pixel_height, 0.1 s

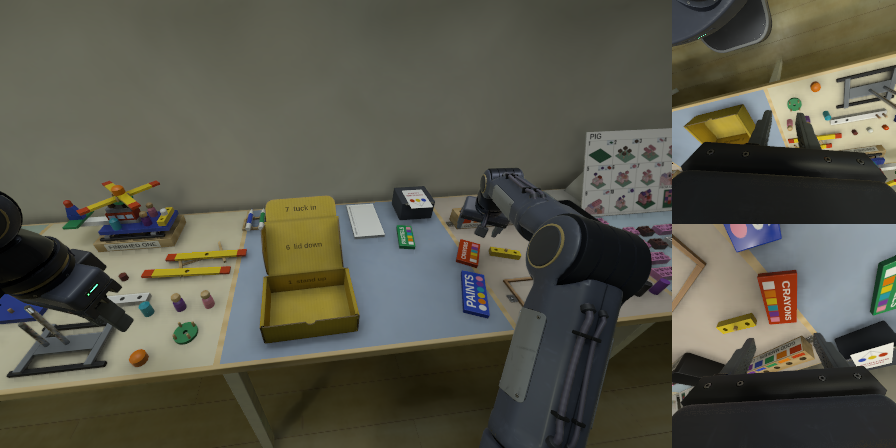R 411 511 633, 19 90 40, -90 0 43, 83. L -337 368 240, 4 99 16, -98 1 22, 34. Base. Camera 613, 0 62 79, 100 0 0

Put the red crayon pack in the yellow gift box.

R473238064501500499496 L109318245 B500500500
